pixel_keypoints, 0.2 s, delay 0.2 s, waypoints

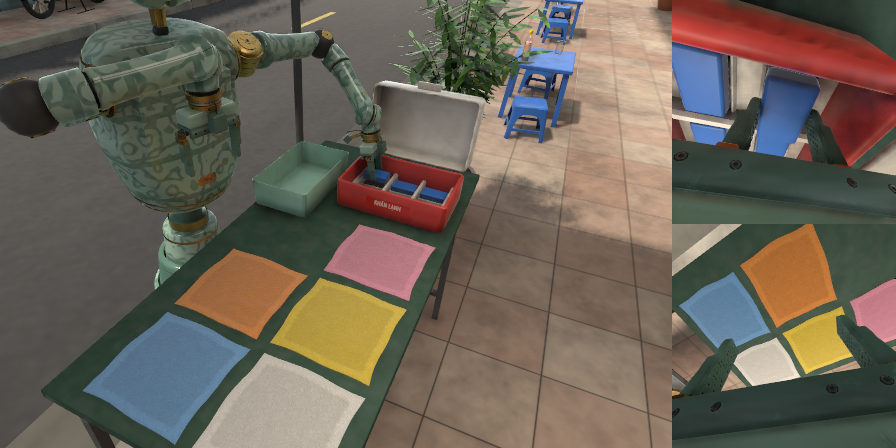R -260 -137 967, -2 81 59, 65 -44 62, 110. L 142 -183 1600, 17 85 50, 44 -52 73, 50. Base. Camera 854, 2 -81 -59

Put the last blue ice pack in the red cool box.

R370323500 L533382508542423505535435510 B500499500
